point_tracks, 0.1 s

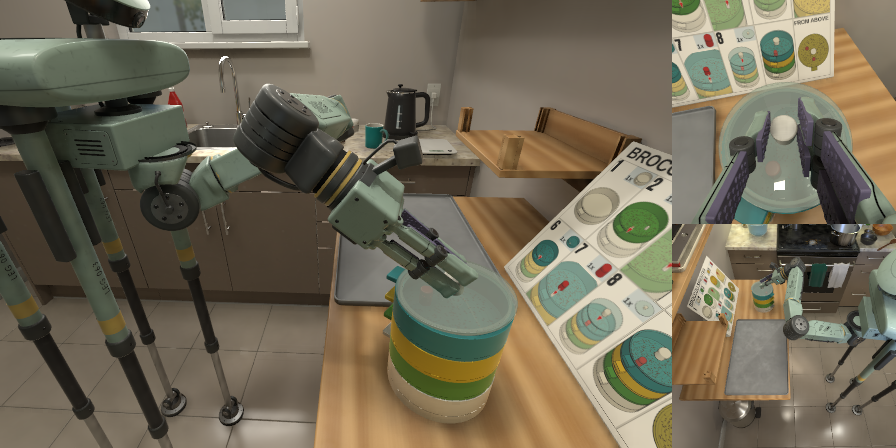R 131 49 383, 79 60 12, -26 51 -82, 24. Base. Camera 414, -1 -88 -48
0: (367.6, 201.7, 0.368)
1: (448.8, 254.3, 0.401)
2: (449.5, 278.1, 0.364)
base: (0.000, 0.000, 0.000)

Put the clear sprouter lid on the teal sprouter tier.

0: (370.0, 201.2, 0.368)
1: (449.3, 261.6, 0.392)
2: (449.6, 272.3, 0.376)
